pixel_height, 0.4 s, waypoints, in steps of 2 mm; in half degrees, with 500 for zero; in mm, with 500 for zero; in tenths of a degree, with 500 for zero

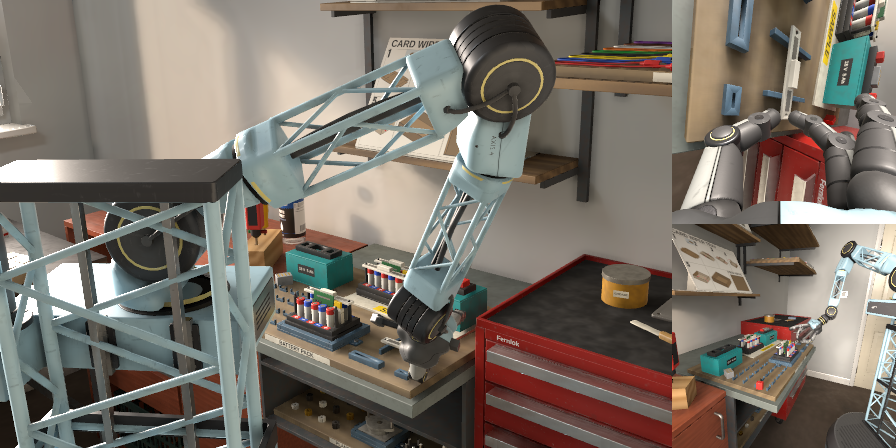R 152 722 1390, 13 67 73, 42 -71 57, 10, tips 0 -17 175, 30 100 175, 0 16 177, -30 96 176. Base. Camera 1633, -1 31 95, 100 4 0

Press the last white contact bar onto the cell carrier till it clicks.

R427342469500500500517t500489502i500522484m500509501r500526483 B500500500
